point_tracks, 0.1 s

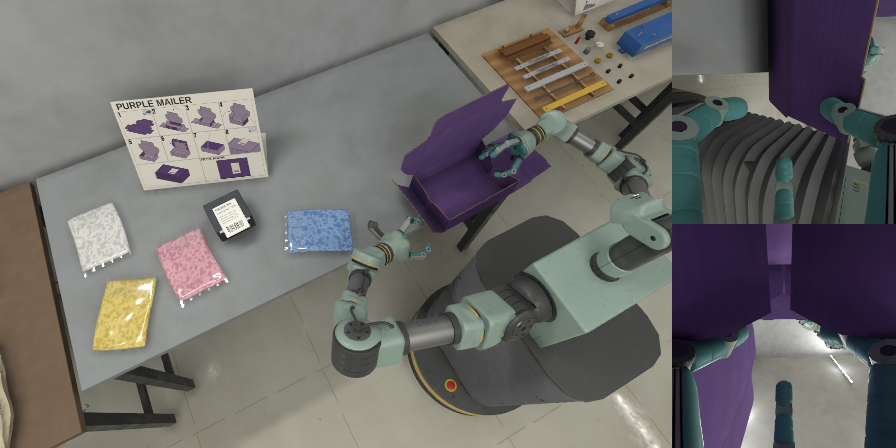R 497 -199 1279, -86 52 -5, 35 50 -80, 72, tips 0 -44 146, 38 22 147, -38 22 147. L 238 32 1189, 69 -30 65, 3 -90 -44, 73, tips 0 44 146, 39 -22 146, -39 -22 147. Base. Camera 1978, 0 -43 -90
0: (521.9, 141.6, 1.286)
1: (481.5, 155.4, 1.316)
2: (500.4, 166.1, 1.243)
3: (0.000, -0.044, 0.146)
4: (0.038, 0.022, 0.147)
5: (-0.038, 0.022, 0.147)
10: (390.8, 247.7, 1.111)
11: (417.1, 219.8, 1.169)
12: (413.4, 247.5, 1.210)
13: (0.000, 0.044, 0.146)
14: (0.039, -0.022, 0.146)
15: (-0.039, -0.022, 0.147)
base: (0.000, 0.000, 0.000)

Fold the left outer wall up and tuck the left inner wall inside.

0: (519.3, 145.2, 1.304)
1: (478.0, 157.3, 1.336)
2: (500.1, 169.8, 1.252)
3: (0.000, -0.051, 0.147)
4: (0.057, 0.015, 0.145)
5: (-0.039, 0.022, 0.147)
10: (394.7, 231.2, 1.106)
11: (425.2, 210.4, 1.165)
12: (412.1, 235.6, 1.214)
13: (0.000, 0.045, 0.147)
14: (0.039, -0.022, 0.147)
15: (-0.038, -0.023, 0.147)
